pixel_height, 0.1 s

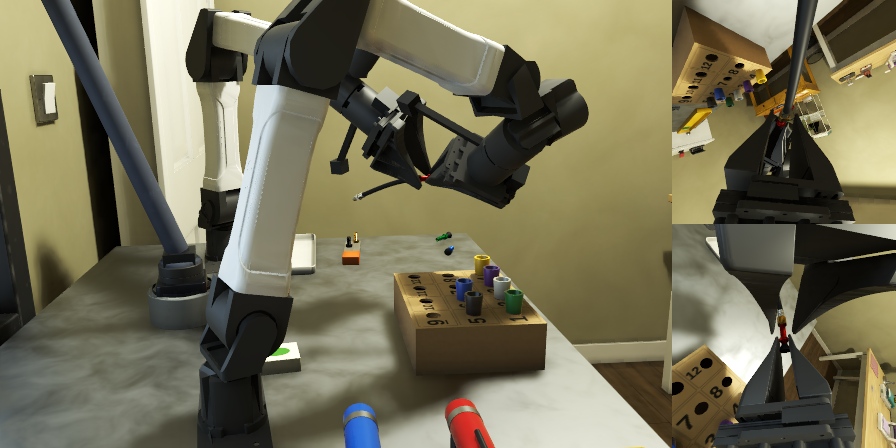R 136 148 881, -22 50 84, 41 -73 54, 13. L 120 152 903, 75 61 -26, 61 -48 64, 27. Camera 340, -1 24 97, 100 3 0

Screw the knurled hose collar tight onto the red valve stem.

R432175192500500500490 L417175188470508532499
